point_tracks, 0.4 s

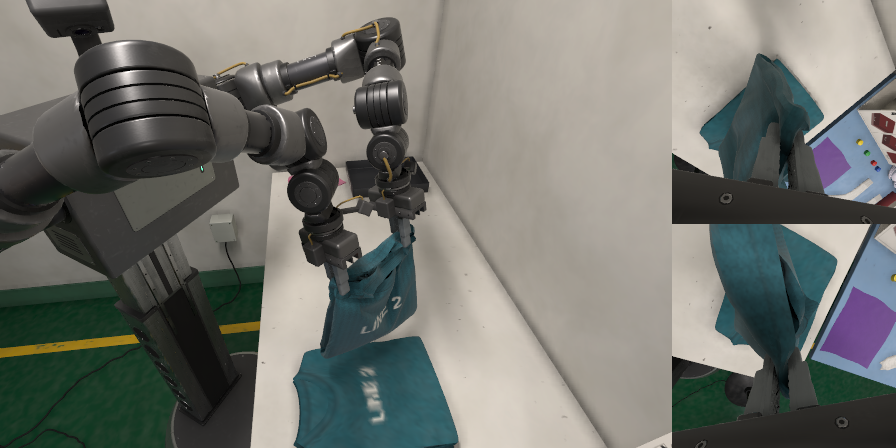R 8 117 654, 21 86 46, 66 23 -71, 10. L 143 34 750, 21 86 46, 67 22 -71, 9. Base. Camera 875, -3 -79 -61
0: (325.1, 230.7, 0.599)
1: (333.9, 282.0, 0.665)
2: (344.4, 287.5, 0.644)
10: (393.5, 188.4, 0.695)
11: (406.6, 240.3, 0.740)
12: (395.8, 237.0, 0.761)
base: (0.000, 0.000, 0.000)

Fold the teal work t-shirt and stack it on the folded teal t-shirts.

0: (343.4, 240.9, 0.580)
1: (357.0, 293.4, 0.642)
2: (368.1, 296.4, 0.625)
10: (397.4, 191.1, 0.693)
11: (415.7, 241.0, 0.737)
12: (405.0, 239.8, 0.754)
